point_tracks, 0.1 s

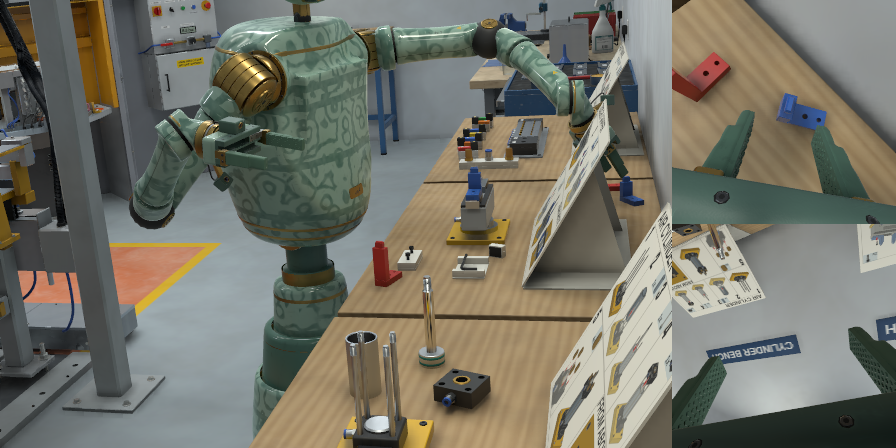R -95 -120 1574, 88 19 -44, 48 -33 81, 110. L 630 -126 2119, 58 71 40, 33 24 -91, 52. Base. Camera 610, -9 -96 -28
0: (219.9, 141.6, 1.627)
1: (257.5, 162.6, 1.521)
2: (298.2, 142.1, 1.627)
10: (587.9, 127.7, 2.071)
11: (622.4, 170.6, 2.086)
12: (603.3, 164.6, 2.152)
base: (0.000, 0.000, 0.000)

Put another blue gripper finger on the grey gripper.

0: (219.9, 141.6, 1.627)
1: (257.5, 162.7, 1.521)
2: (298.3, 142.2, 1.627)
10: (588.8, 129.6, 2.073)
11: (622.0, 172.0, 2.092)
12: (605.7, 166.7, 2.149)
base: (0.000, 0.000, -0.001)
